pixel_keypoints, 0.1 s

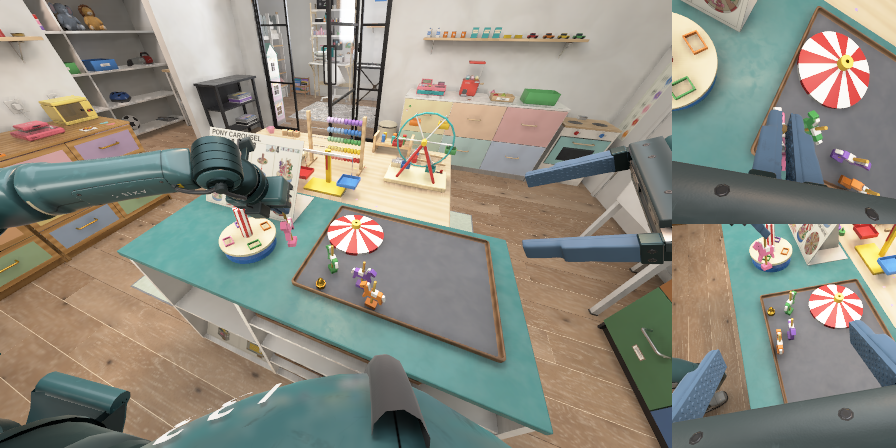R 239 -18 264, -65 12 75, 46 -72 52, 110. L -124 -35 515, 21 23 95, 98 0 -21, 6. Base. Camera 559, 0 -75 -66

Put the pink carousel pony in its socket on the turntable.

R883437501 L397441540429469538422472531 B500500500
